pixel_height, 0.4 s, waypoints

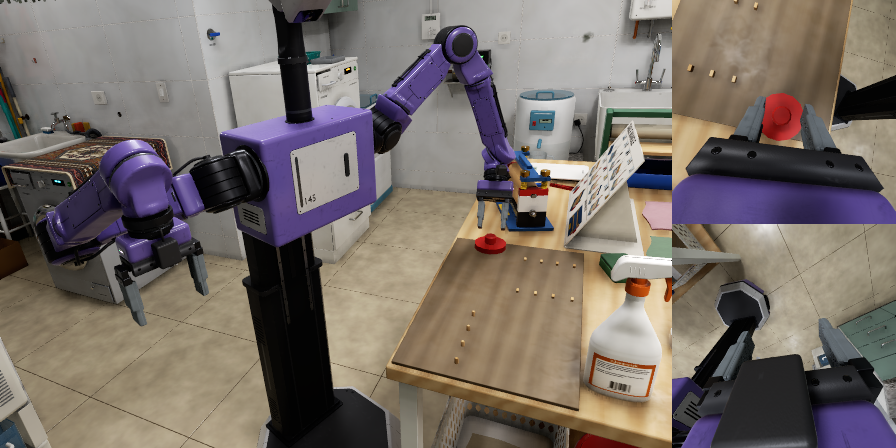R -293 392 618, 0 100 0, -72 0 -69, 94. L 387 582 1188, -23 79 -57, -93 0 37, 50. Base. Camera 661, -4 42 91, 100 9 0

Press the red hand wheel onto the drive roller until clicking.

R170299270 L490235046500500500500 B500500500
